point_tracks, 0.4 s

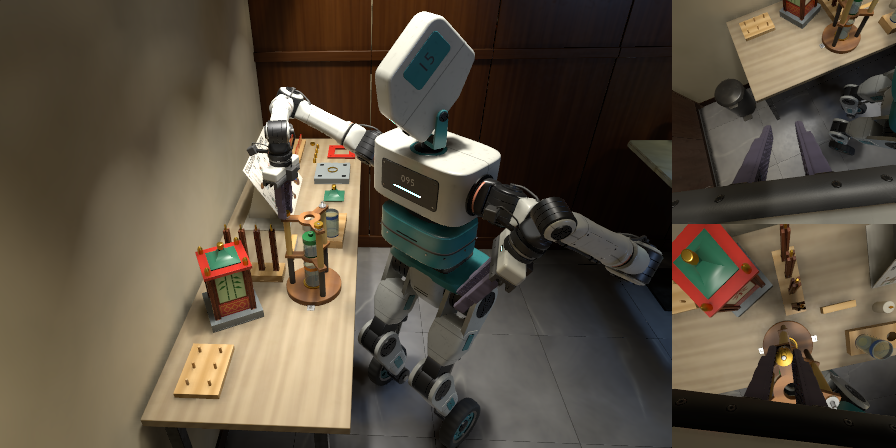R -152 -36 1421, 2 82 57, 43 -52 74, 25. L 267 156 991, -45 64 63, 32 -54 78, 36. Base. Camera 1060, -3 -83 -56
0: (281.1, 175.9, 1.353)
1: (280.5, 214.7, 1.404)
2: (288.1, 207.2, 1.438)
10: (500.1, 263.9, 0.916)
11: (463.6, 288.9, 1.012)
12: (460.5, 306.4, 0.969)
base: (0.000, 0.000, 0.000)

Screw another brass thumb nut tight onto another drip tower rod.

0: (281.1, 176.0, 1.352)
1: (279.4, 215.7, 1.400)
2: (289.0, 206.3, 1.442)
10: (500.2, 263.7, 0.916)
11: (463.6, 288.7, 1.012)
12: (460.5, 306.2, 0.969)
